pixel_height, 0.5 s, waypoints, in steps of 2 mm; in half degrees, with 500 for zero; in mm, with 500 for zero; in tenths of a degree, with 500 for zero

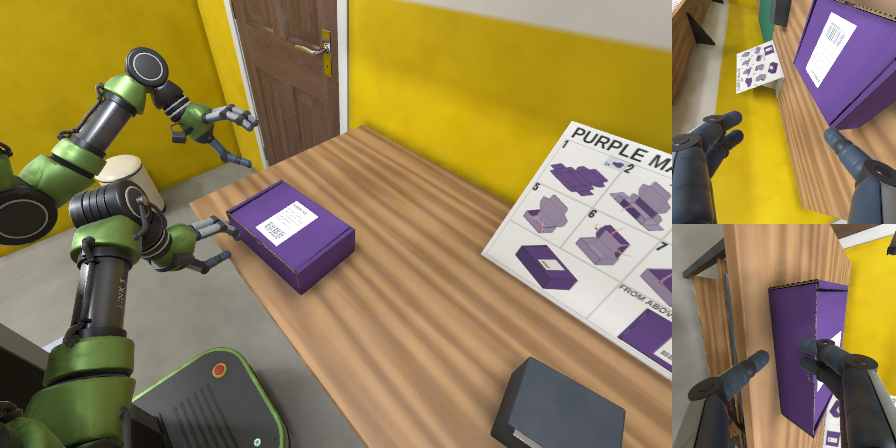R -243 491 427, 53 62 58, 42 -79 45, 31, tips 0 -25 145, 12 23 146, -12 24 146. L -208 361 607, 91 33 -26, -32 94 9, 89, tips 0 53 146, 12 -53 147, -12 -53 147. Base. Camera 1371, -2 71 70, 100 3 0

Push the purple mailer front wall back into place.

R219250466500499500529t500486500i500514500m500515500 L246143505500500500501t500500500i500500500m500500500 B500500499
